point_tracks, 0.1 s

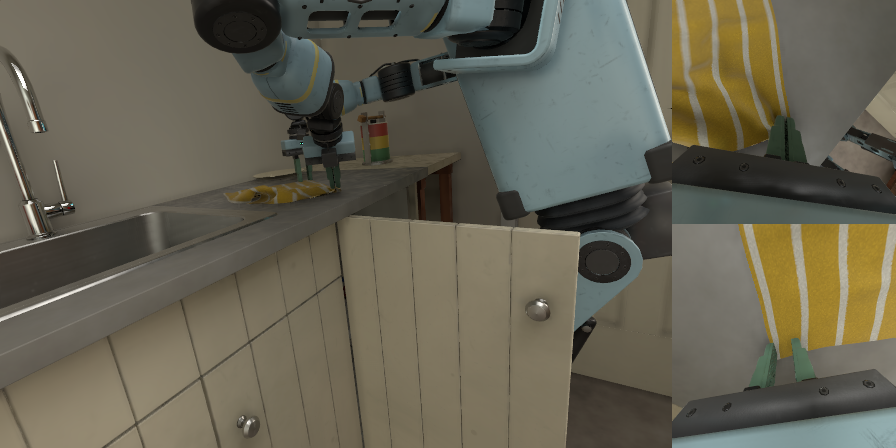R -99 -149 1116, 11 96 27, -90 21 -37, 22. L -2 -100 840, 12 69 71, 99 -10 -7, 2. Base. Camera 1064, -12 -96 -26
0: (298.6, 137.8, 1.084)
1: (310.0, 175.2, 1.123)
2: (297.7, 177.3, 1.108)
10: (327.0, 138.0, 0.755)
11: (338.6, 180.7, 0.839)
12: (329.5, 181.7, 0.841)
base: (0.000, 0.000, 0.000)

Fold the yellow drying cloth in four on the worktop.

0: (298.8, 139.1, 1.085)
1: (310.1, 176.4, 1.124)
2: (298.0, 178.5, 1.109)
10: (326.8, 137.8, 0.755)
11: (338.1, 180.6, 0.840)
12: (329.6, 181.5, 0.841)
